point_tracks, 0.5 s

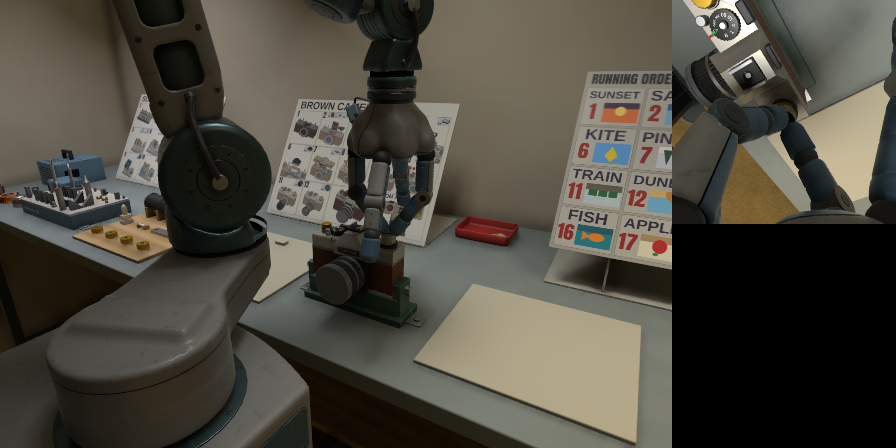R 72 -2 587, 2 94 35, 94 10 -32, 0, tips 0 -9 158, 105 0 152, 0 10 158, -98 0 156. Base. Camera 350, -3 -94 -35
0: (389.7, 132.1, 0.545)
1: (380.6, 220.7, 0.590)
2: (395.1, 222.1, 0.584)
3: (0.000, -0.009, 0.158)
4: (0.105, 0.000, 0.152)
5: (0.000, 0.010, 0.158)
6: (-0.098, 0.000, 0.156)
base: (0.000, 0.000, 0.000)

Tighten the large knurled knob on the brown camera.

0: (389.9, 132.6, 0.545)
1: (384.1, 219.6, 0.596)
2: (392.0, 224.1, 0.579)
3: (0.000, 0.015, 0.142)
4: (0.102, 0.000, 0.154)
5: (0.000, -0.025, 0.131)
